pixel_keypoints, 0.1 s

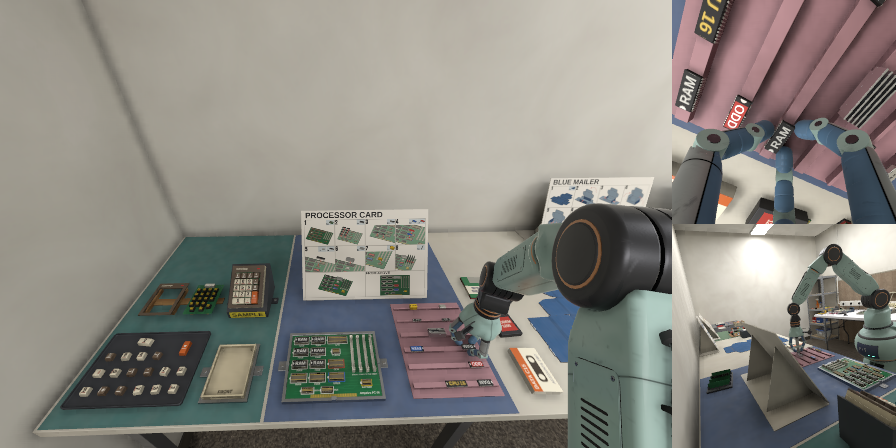R 367 335 695, -1 83 56, -4 -56 83, 24, tips 0 -20 146, 17 10 146, -17 10 146. Base. Camera 690, 0 -83 -56

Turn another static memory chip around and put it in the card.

R645632481634682488627664478t500502499i500499500m501499499 B500500500
